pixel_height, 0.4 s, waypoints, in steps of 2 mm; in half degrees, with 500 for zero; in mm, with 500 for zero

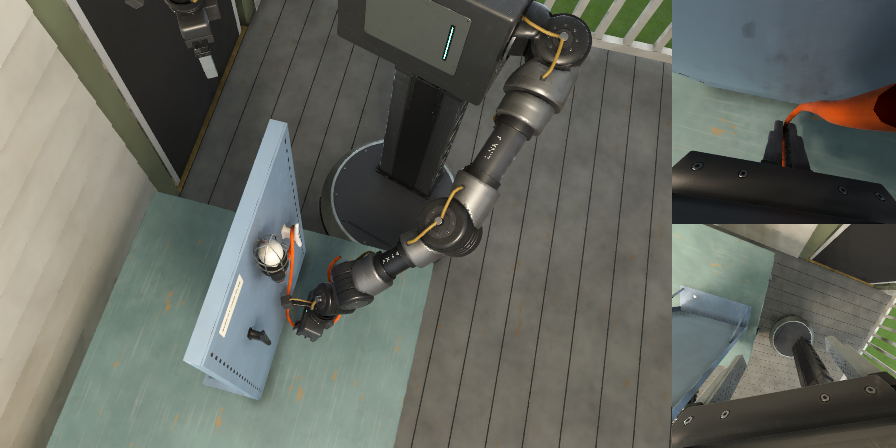R -241 879 693, 2 100 5, -27 -5 96, 110. L -85 1400 271, -43 90 -12, 25 24 94, 6. Camera 2233, 0 93 36, 100 0 0

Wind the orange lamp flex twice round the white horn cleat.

R204044678500500500500 L306283408511498497494
